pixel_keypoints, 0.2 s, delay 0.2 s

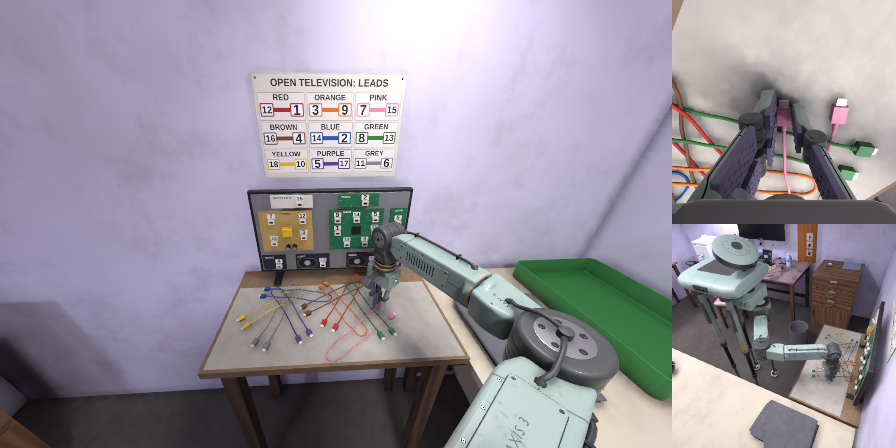R 137 250 712, -1 88 47, 65 37 -67, 14. Base. Head -3 27. Camera 566, 0 -89 -45

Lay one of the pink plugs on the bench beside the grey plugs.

R546571496540612488544617501 B500500500
